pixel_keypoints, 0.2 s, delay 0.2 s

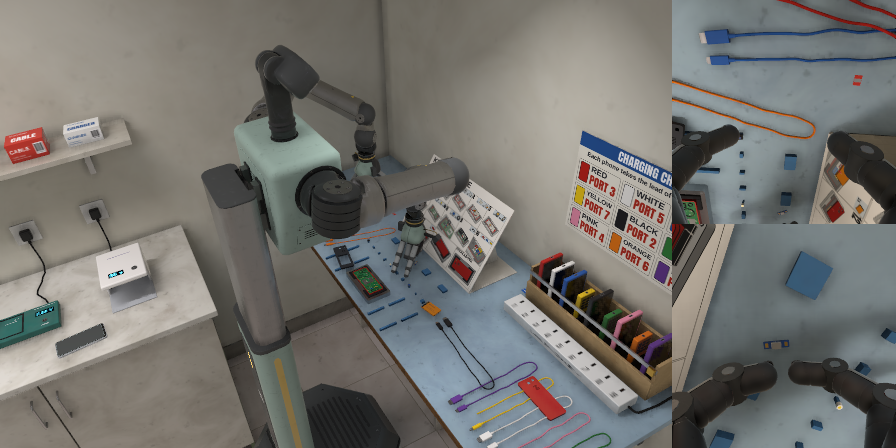R 266 114 1818, 8 82 57, -56 51 -65, 7, tips 0 -14 128, 23 101 131, 0 11 129, -23 102 129. L 124 -111 1959, 10 80 59, 90 -33 29, 64, tips 0 41 140, 23 -101 130, 0 -40 141, -23 -103 129. Base. Camera 2066, -10 -80 -59

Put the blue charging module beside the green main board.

R578506501581544503575553500t500499501i500502498m500502501r500500500 L530411500541449499523458501t500500500i500499499m500499500r500500500 B500500500
